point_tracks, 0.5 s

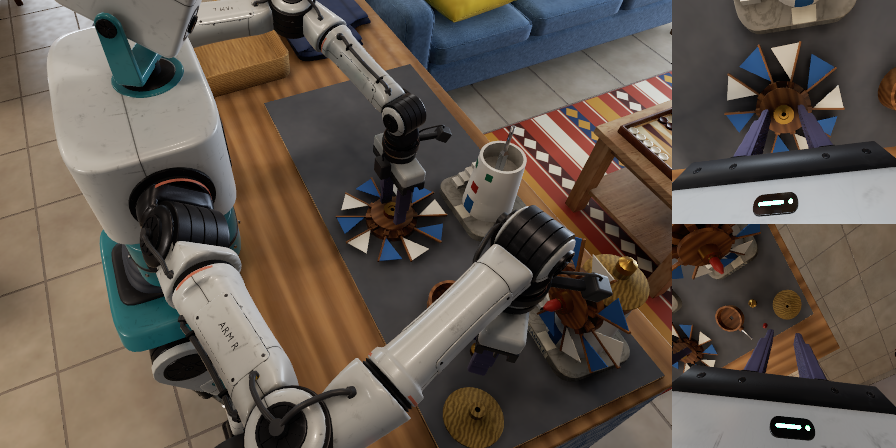R 202 176 744, 1 61 80, -30 76 -58, 38. L 122 -35 1148, 1 61 79, 40 73 -56, 52. Base. Camera 1770, -1 -61 -79
0: (500.4, 308.3, 0.649)
1: (482.9, 331.3, 0.761)
2: (476.8, 368.9, 0.728)
10: (396.5, 168.2, 1.052)
11: (399.7, 218.9, 1.128)
12: (384.3, 195.0, 1.168)
base: (0.000, 0.000, 0.000)

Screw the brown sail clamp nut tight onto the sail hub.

0: (500.3, 308.5, 0.649)
1: (482.7, 331.4, 0.762)
2: (476.6, 369.0, 0.728)
10: (396.3, 169.3, 1.054)
11: (398.1, 211.0, 1.144)
12: (385.3, 204.2, 1.156)
